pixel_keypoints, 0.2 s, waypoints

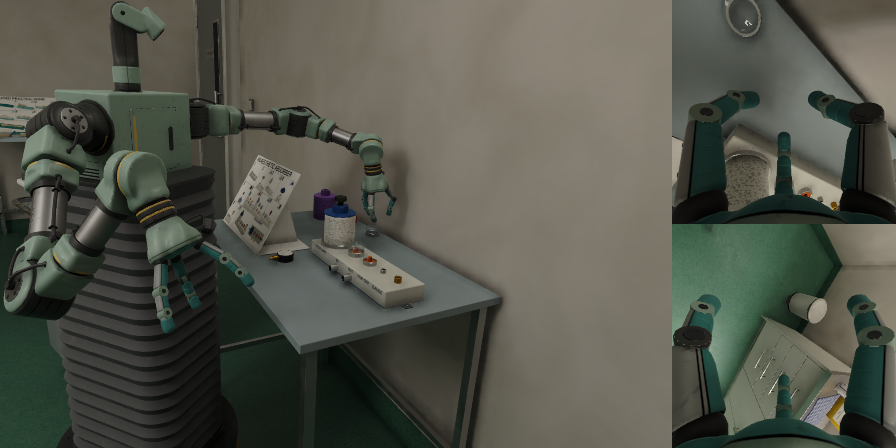R -222 130 766, 45 89 7, 46 -17 -87, 142, tips 0 -82 147, 71 41 147, -71 41 147. L 146 -36 1600, 12 92 38, 98 -17 10, 63, tips 0 39 146, 34 -20 146, -34 -20 146. Base. Camera 547, 5 -96 -29

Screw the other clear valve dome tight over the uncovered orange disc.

R334520500359615500379612500t500500500i500500500m500500500 L535435529546477536531487519i500500500m500500500 B500500500
